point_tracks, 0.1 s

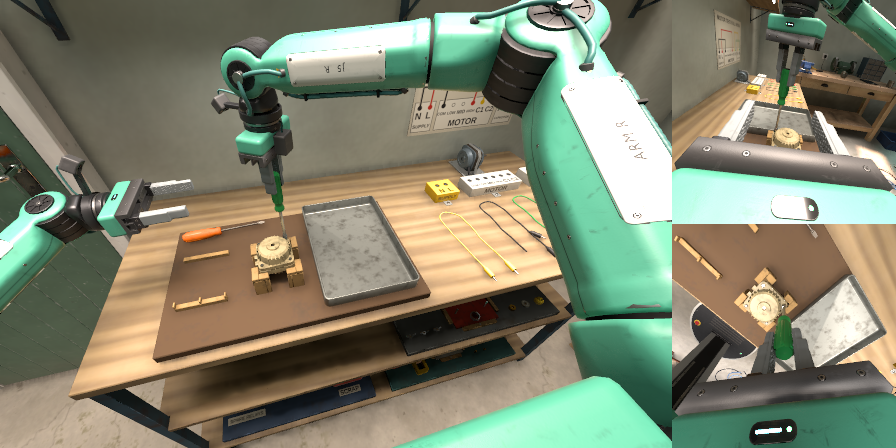R -124 -81 555, 0 73 69, 31 -65 69, 21. L -292 -50 528, 97 -19 18, 26 66 -71, 75. Base. Camera 581, 0 -73 -68
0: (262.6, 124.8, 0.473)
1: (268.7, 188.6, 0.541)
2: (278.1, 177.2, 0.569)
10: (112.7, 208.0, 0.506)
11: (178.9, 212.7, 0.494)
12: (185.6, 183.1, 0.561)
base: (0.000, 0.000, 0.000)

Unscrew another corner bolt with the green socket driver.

0: (263.2, 124.7, 0.473)
1: (273.5, 185.9, 0.547)
2: (273.1, 180.2, 0.561)
10: (112.8, 208.0, 0.506)
11: (178.9, 212.7, 0.494)
12: (185.6, 183.2, 0.562)
